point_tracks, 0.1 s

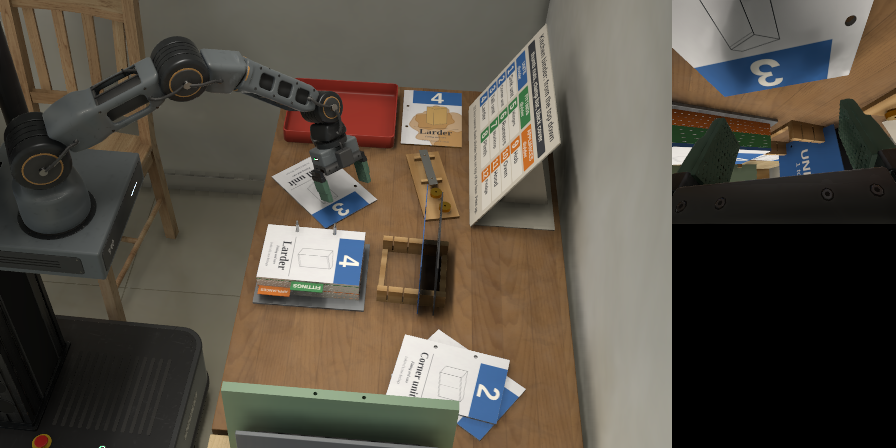R 20 -84 2000, 28 88 38, 80 -43 41, 94. Base. Camera 1464, 0 -69 -73
0: (329.0, 135.4, 1.954)
1: (323.4, 195.9, 1.976)
2: (364.4, 174.6, 2.023)
base: (0.000, 0.000, 0.000)

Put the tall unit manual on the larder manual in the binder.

0: (329.8, 136.8, 1.954)
1: (324.1, 197.3, 1.976)
2: (365.1, 176.0, 2.023)
